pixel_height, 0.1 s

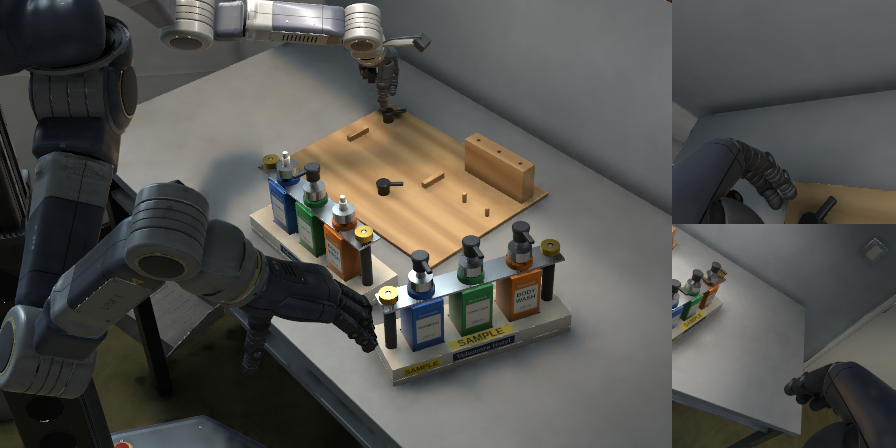R -89 775 764, 0 100 0, 92 0 38, 96, tips 15 -12 123, 21 106 124, 4 106 125, -13 107 122, -28 104 102. L 18 1093 1739, 0 100 -1, -21 -1 -98, 35, tips 15 -22 124, 23 -71 125, 6 -71 125, -10 -40 66, -21 -39 60. Base. Camera 1160, -5 63 78, 100 7 0

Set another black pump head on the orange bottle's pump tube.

R302345384 L386098059500499500500t500500500i500500500m500501500r500500500l500500500 B500500500
